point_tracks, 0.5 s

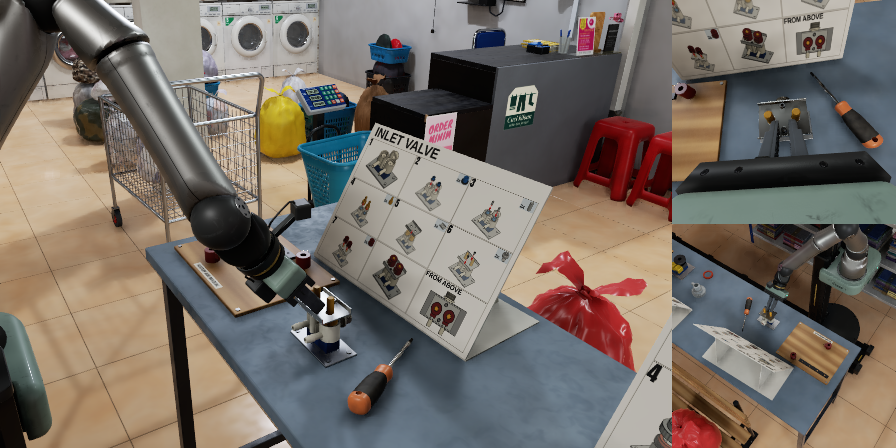R -37 120 919, 51 56 66, 56 37 -74, 13. Base. Camera 582, 3 -90 -43
0: (266.1, 260.4, 0.840)
1: (305.7, 295.4, 0.931)
2: (316.9, 305.3, 0.907)
base: (0.000, 0.000, 0.000)

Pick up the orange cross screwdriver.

0: (271.7, 248.6, 0.810)
1: (311.2, 281.8, 0.906)
2: (323.9, 291.6, 0.883)
